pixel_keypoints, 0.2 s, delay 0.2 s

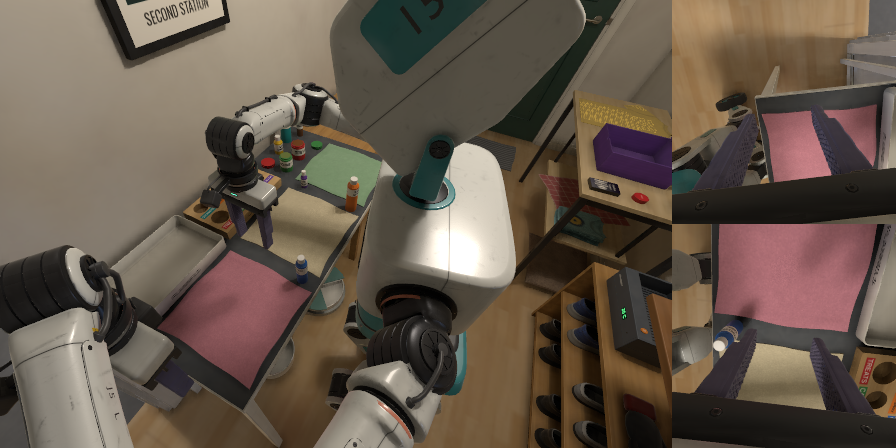R -187 28 696, -5 66 75, -88 -38 28, 63. L -257 225 452, -5 66 75, -91 -34 24, 63. Base. Camera 728, 5 -66 -75

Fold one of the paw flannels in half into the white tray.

R411476531 L309667615321691592360726595 B500500500
